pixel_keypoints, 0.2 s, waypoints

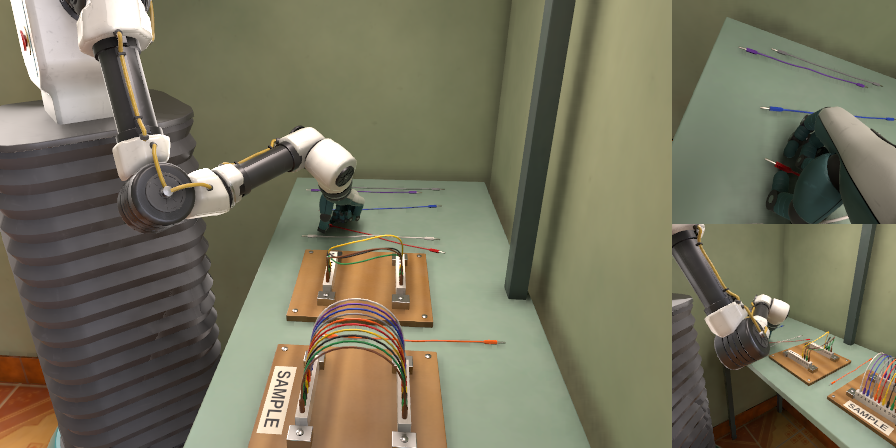R -14 9 1195, -20 83 52, 43 -40 81, 8, tips 18 31 106, 18 64 107, 6 44 74, -10 40 66, -21 39 60. Base. Camera 513, -1 -90 -44

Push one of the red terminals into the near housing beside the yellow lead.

R503434501489510503494504499t499504501i500495501m500500500r500500500l501500499 B500500500
